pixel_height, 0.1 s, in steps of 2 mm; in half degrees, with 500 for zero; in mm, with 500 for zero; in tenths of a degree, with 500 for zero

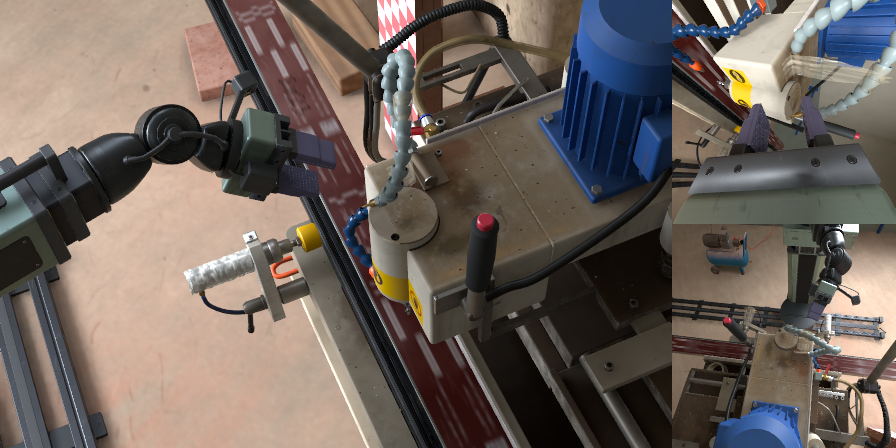R -105 1071 795, 88 46 3, 46 -88 16, 42. Base. Camera 2308, -6 83 55, 100 8 0

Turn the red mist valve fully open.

R315169617505510502481 B500500500
